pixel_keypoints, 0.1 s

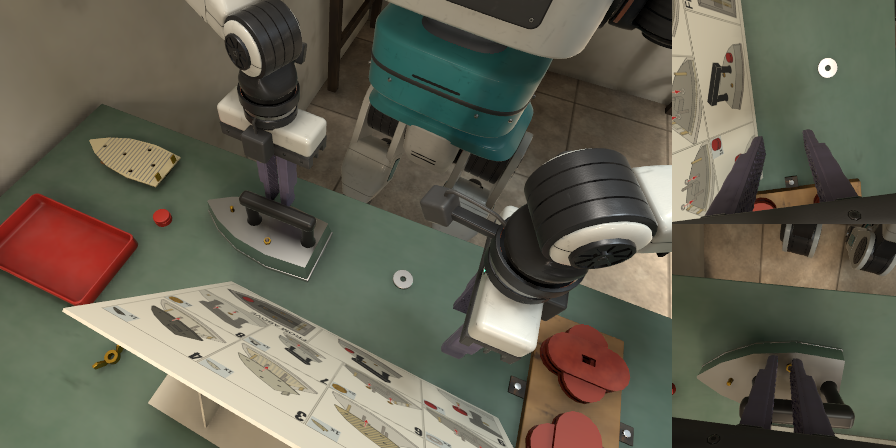R -86 -44 614, -5 55 84, 89 40 -20, 16. L 149 123 477, -4 52 86, 40 -78 49, 46. Base. Camera 580, 4 -52 -86

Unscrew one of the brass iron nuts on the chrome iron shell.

R443379497438456497458469498 L661596500 B500500500
